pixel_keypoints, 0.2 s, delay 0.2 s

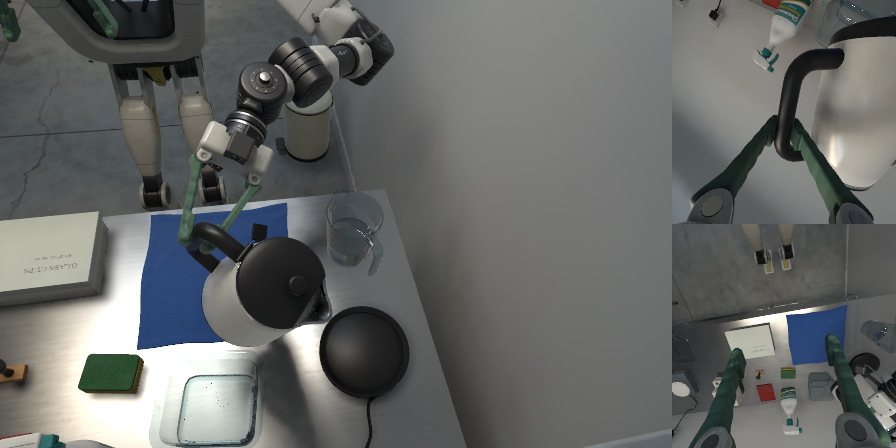R -417 -297 636, -7 56 83, 98 -11 16, 124. L -185 21 561, -28 89 -36, 86 40 33, 14. Camera 1746, 7 -56 -82

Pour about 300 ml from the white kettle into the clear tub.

R184108501 L401413481396531465380528473
